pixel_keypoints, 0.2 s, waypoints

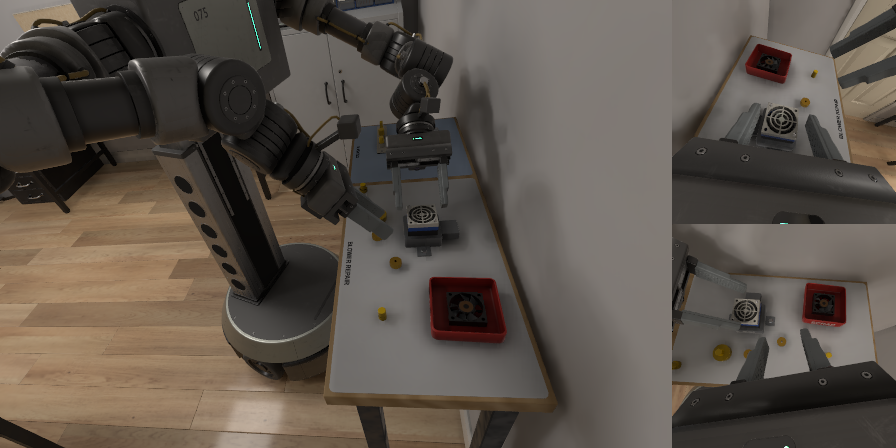R 64 -5 522, 76 50 40, 11 51 -85, 45. L 146 -39 601, 1 96 -27, -98 5 17, 64. Base. Camera 461, -15 -74 -66

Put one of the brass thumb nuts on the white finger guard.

R505410470537486500558509509 L578342521558435521607429522 B500500500
